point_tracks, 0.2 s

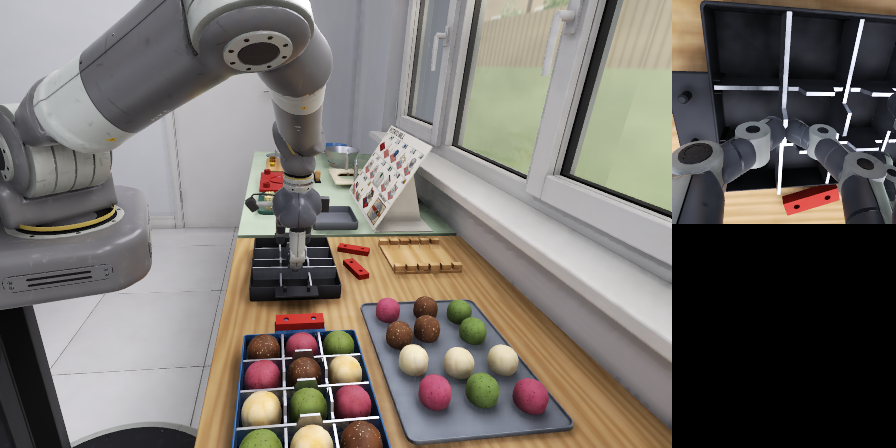R -89 78 867, -8 87 49, -14 -49 86, 0, tips 0 -11 175, 30 95 176, 0 9 177, -30 94 176. Base. Camera 462, 5 -93 -37
0: (296.0, 210.0, 0.809)
1: (294.5, 261.0, 0.859)
2: (294.1, 255.8, 0.876)
3: (0.000, -0.011, 0.175)
4: (0.030, 0.095, 0.176)
5: (0.000, 0.009, 0.177)
6: (-0.030, 0.094, 0.176)
base: (0.000, 0.000, 0.000)

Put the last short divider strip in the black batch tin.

0: (296.0, 212.3, 0.810)
1: (294.5, 263.1, 0.860)
2: (294.0, 257.8, 0.878)
3: (0.000, 0.016, 0.160)
4: (0.030, 0.094, 0.176)
5: (0.000, -0.032, 0.149)
